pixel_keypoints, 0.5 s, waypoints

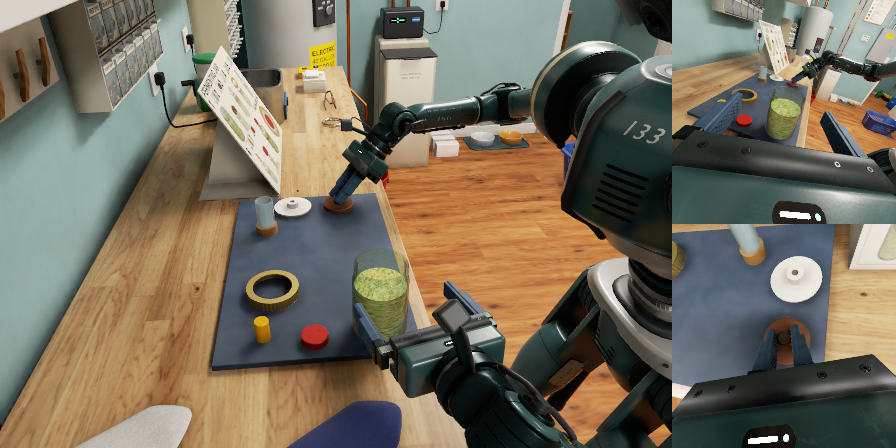R 4 -63 1109, -61 77 18, -38 -48 79, 19. L 87 97 607, -31 -42 85, 95 -19 25, 110. Base. Camera 578, -2 -85 -53

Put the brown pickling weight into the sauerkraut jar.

R536383478505454480500444476 L620714500 B500500500
